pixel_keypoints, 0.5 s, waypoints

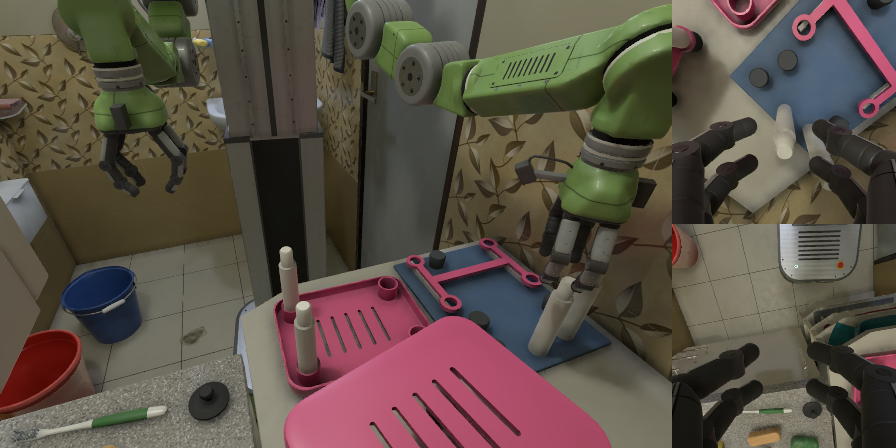R -301 -70 576, 1 84 54, 98 -10 15, 39, tips 18 -28 147, 18 27 146, -18 27 146, -18 -27 146. L 307 55 472, 0 84 55, 43 -50 75, 46, tips 18 31 147, 18 -31 146, -18 -31 147, -18 31 146. Base. Camera 487, -1 -84 -55

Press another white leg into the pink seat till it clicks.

R295326500298438500339433501t500500500i500501500m500501500r500499500 L727547634699620608700661626t500501500i500500500m500500500r500500500
